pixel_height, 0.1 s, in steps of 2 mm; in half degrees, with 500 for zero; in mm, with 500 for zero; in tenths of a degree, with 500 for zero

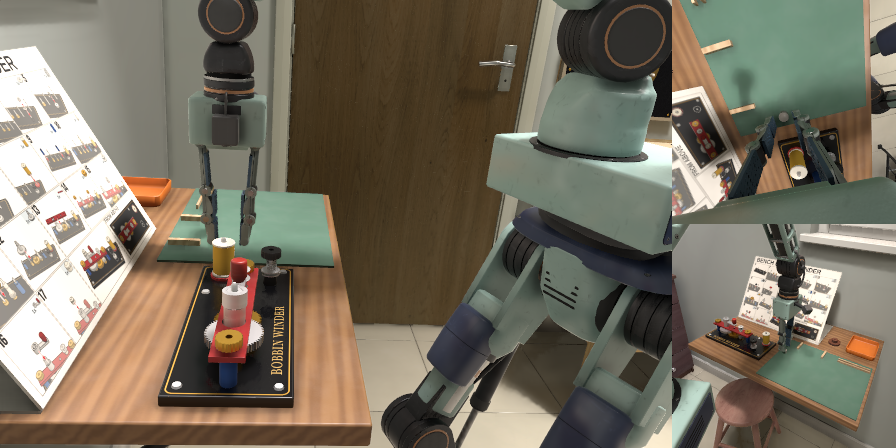R -129 290 728, 0 100 0, 100 0 7, 31. Base. Camera 1137, 3 35 94, 100 -7 0

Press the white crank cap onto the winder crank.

R228237416 B500500500
